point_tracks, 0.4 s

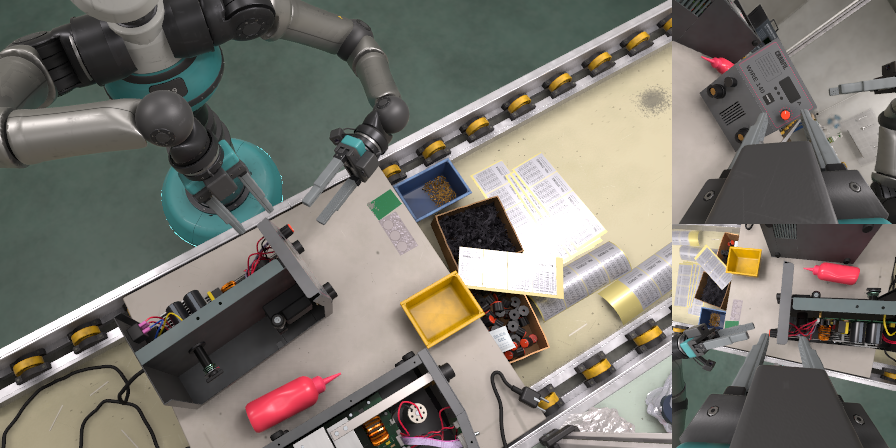R -131 -13 872, 36 52 78, -80 60 -3, 44. L -34 -27 989, -59 77 -23, -40 -53 -75, 48. Camera 1179, 0 -34 -94
0: (210.2, 169.2, 0.779)
1: (267.5, 202.4, 0.873)
2: (234.7, 227.0, 0.871)
10: (355.7, 157.1, 1.016)
11: (307.6, 196.8, 0.963)
12: (323.9, 218.0, 1.015)

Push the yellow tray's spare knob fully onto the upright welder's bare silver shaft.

done
